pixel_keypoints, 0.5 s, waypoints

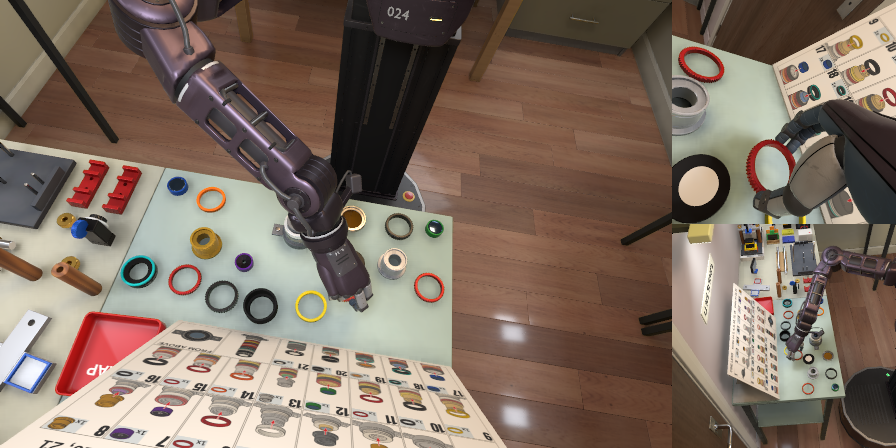R 17 98 588, -8 46 89, 59 74 -33, 47, tips 13 8 104, 20 68 105, 5 67 105, -8 33 50, -17 33 45. Base. Camera 621, 8 -45 -89

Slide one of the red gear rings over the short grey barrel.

R468434538459477527477511536t501516498i499492499m500491498r499501498l500501499 B500500500
